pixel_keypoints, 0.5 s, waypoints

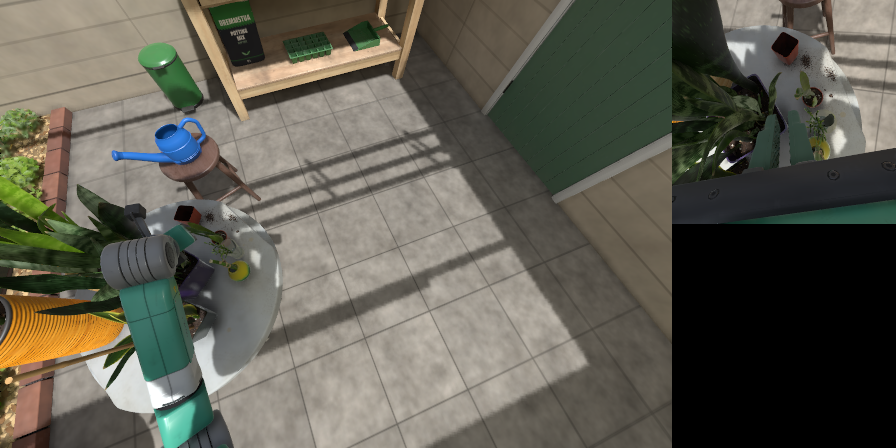R -401 46 555, -43 -6 90, 73 -61 31, 11. Camera 1371, 0 -36 -93

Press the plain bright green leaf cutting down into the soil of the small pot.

R325538501333532501346518504
